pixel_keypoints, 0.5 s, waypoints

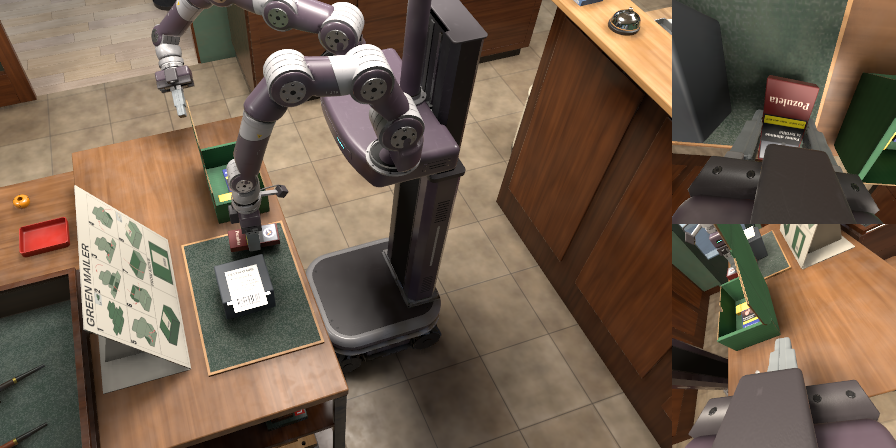R -434 -314 1714, 22 97 -7, -97 22 -2, 0. L -211 31 1541, 0 63 78, -23 -76 61, 56. Base. Camera 1270, 0 -63 -78

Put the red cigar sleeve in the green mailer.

R337272500349331500343334500 L407434474417470474408499477 B500500500
